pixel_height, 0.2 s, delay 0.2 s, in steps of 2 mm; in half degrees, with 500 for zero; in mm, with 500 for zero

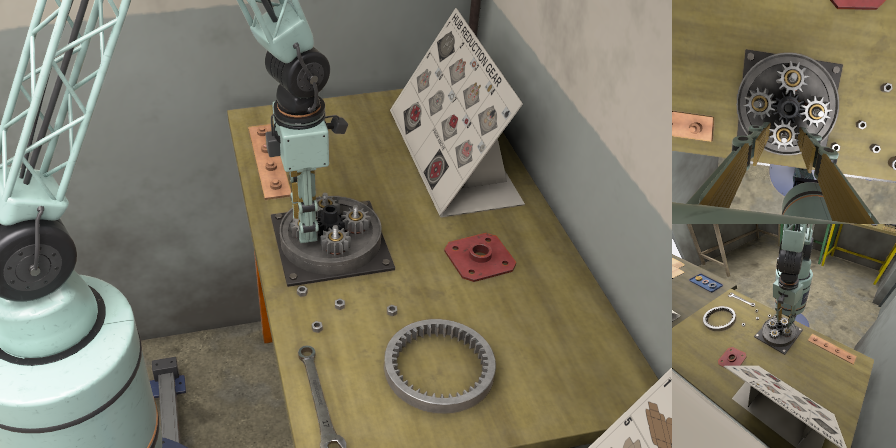R -74 1069 1260, 0 100 0, 21 0 -98, 56. Camera 1938, -1 65 76, 100 1 0

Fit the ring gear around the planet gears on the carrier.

R303217437500500500509
